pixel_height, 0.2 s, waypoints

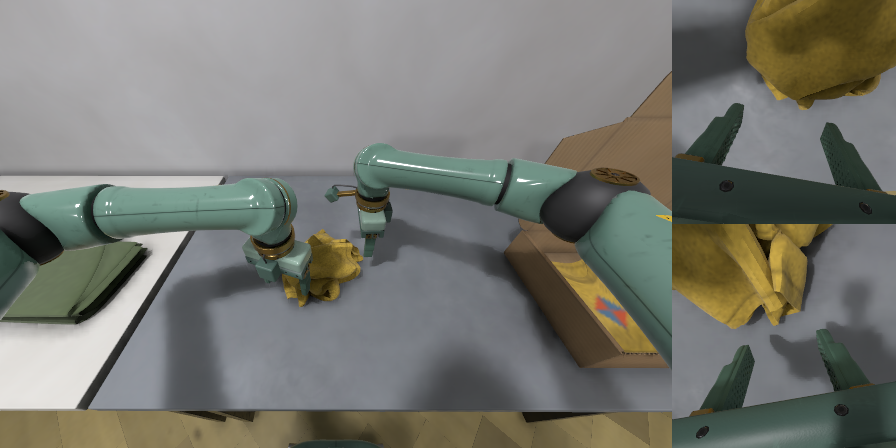R 76 425 364, 1 100 -1, -1 1 100, 61. L -103 416 244, 0 100 0, 95 0 -33, 75. Base. Head 0 45. Camera 496, 0 71 71, 100 0 0

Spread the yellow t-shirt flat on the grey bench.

R363247044500500500500 L291287052501500499500 B500500500 E500500
